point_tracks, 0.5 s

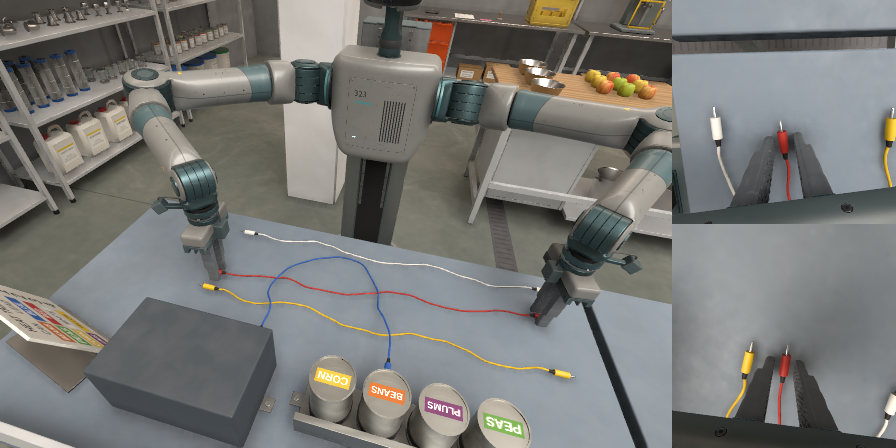R -289 113 833, -5 76 64, 13 -63 76, 26. L 468 208 781, -4 77 64, -13 63 -76, 26. Base. Camera 649, 5 -77 -64
0: (207.1, 232.4, 0.755)
1: (212.8, 276.2, 0.815)
2: (220.3, 262.2, 0.850)
10: (563.8, 279.1, 0.704)
11: (542.4, 322.3, 0.763)
12: (535.7, 305.3, 0.799)
base: (0.000, 0.000, 0.000)

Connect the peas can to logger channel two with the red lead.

0: (206.4, 228.8, 0.751)
1: (214.4, 269.4, 0.820)
2: (217.5, 263.3, 0.835)
10: (566.4, 275.4, 0.696)
11: (542.4, 314.3, 0.766)
12: (539.8, 306.9, 0.781)
